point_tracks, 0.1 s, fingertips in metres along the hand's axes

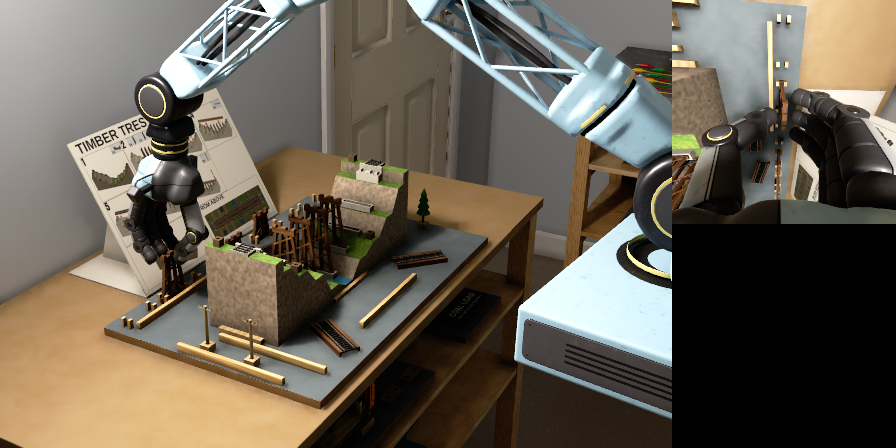R -283 41 1644, -7 89 46, -86 -29 43, 18, tips 0 -22 176, 30 18 178, 0 19 178, -30 19 178. Base. Camera 834, -1 -91 -42
0: (169.1, 183.7, 1.589)
1: (178.4, 250.4, 1.636)
2: (161.2, 243.8, 1.652)
3 thumb: (0.000, -0.022, 0.176)
4 index: (0.030, 0.018, 0.178)
5 middle: (0.000, 0.019, 0.178)
6 ring: (-0.030, 0.019, 0.178)
base: (0.000, 0.000, 0.000)

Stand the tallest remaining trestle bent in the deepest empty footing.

0: (169.1, 183.6, 1.589)
1: (176.7, 249.6, 1.637)
2: (162.8, 244.3, 1.650)
3 thumb: (0.000, -0.017, 0.176)
4 index: (0.030, 0.013, 0.178)
5 middle: (0.000, 0.014, 0.178)
6 ring: (-0.030, 0.013, 0.178)
